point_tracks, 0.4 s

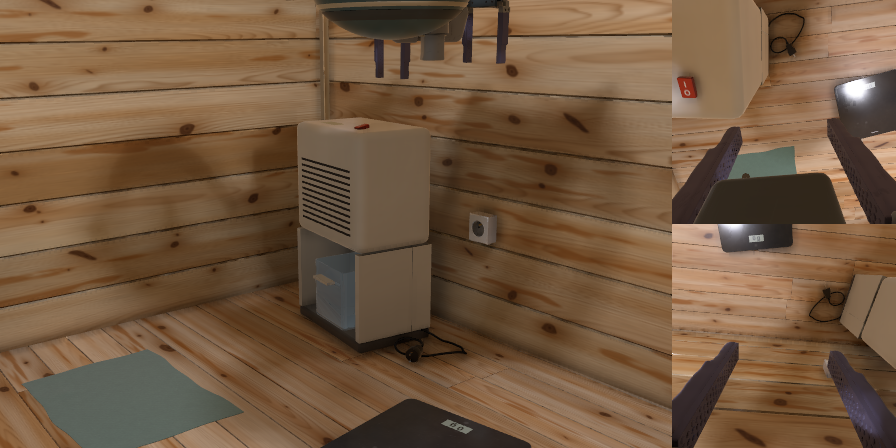R 302 -341 1548, 1 97 24, -60 -19 78, 80. L 126 -342 1713, 1 97 24, 59 19 -79, 77. Camera 782, -1 -97 -24
0: (485.0, -4.9, 1.519)
1: (501.7, 56.6, 1.509)
2: (464.9, 55.9, 1.587)
10: (391.1, 17.2, 1.684)
11: (404.9, 72.7, 1.675)
12: (377.3, 71.5, 1.751)

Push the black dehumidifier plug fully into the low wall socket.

0: (496.2, 7.8, 1.520)
1: (505.1, 71.4, 1.514)
2: (470.8, 65.3, 1.593)
10: (400.8, 47.2, 1.694)
11: (406.3, 103.0, 1.695)
12: (397.2, 99.0, 1.763)
